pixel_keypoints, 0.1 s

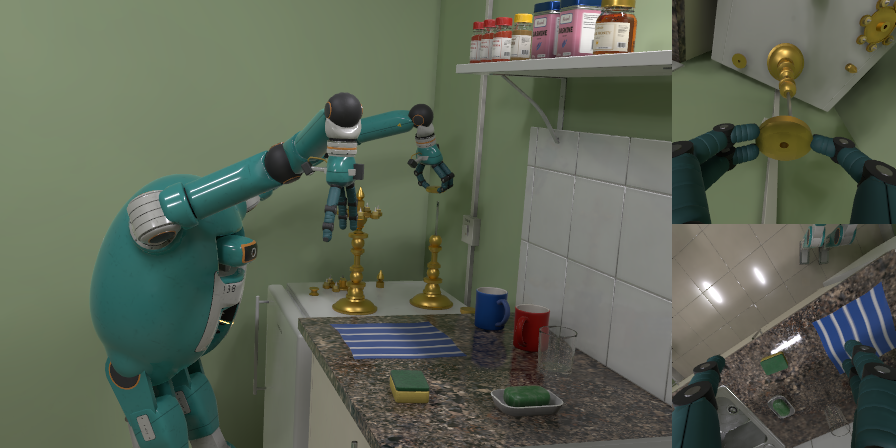R 5 9 1554, -4 99 17, 29 -15 95, 126, tips 0 -75 146, 12 74 147, -12 74 147. L 299 -104 2322, 23 88 41, -62 -19 76, 49, tips 0 35 134, 12 -31 131, -12 -32 132. Base. Camera 633, 4 -99 -17

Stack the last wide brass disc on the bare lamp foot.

R504416500 L594389508595441506608444513t500476492i500521490m500522489
